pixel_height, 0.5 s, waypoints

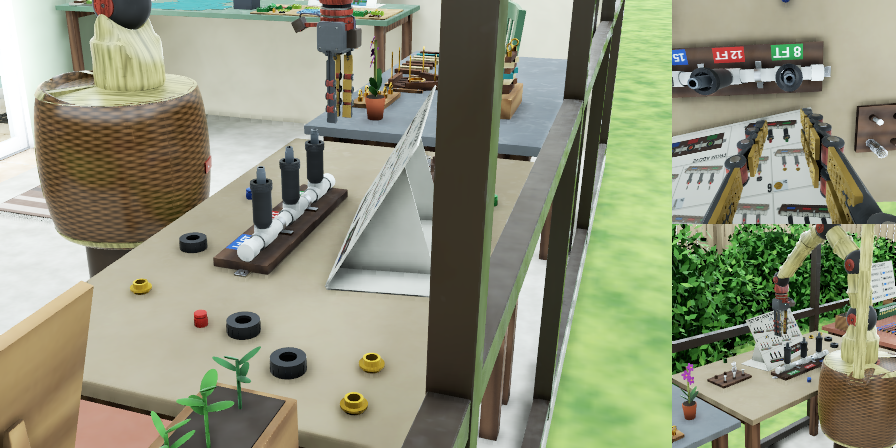R -2 412 1595, -1 100 -1, 35 1 94, 40. Base. Camera 633, 0 38 92, 100 1 0

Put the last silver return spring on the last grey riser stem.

R398122157501500499500 B500500500
